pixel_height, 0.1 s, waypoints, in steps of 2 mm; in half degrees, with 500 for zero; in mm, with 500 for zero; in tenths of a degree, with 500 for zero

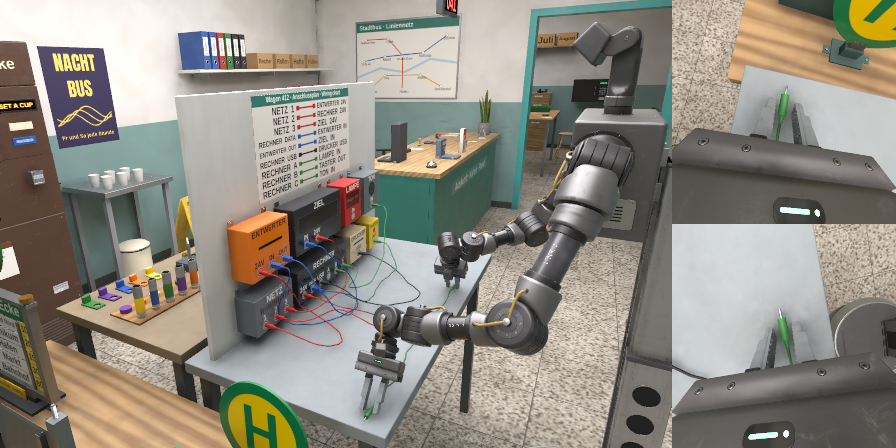R 417 764 1533, 22 90 38, 87 -1 -49, 24. L 61 763 891, -30 80 -53, -87 0 49, 24. Base. Camera 1622, -1 32 95, 100 3 0

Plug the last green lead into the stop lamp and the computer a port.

R452285427500500500500 L369407428500500500500 B500500500
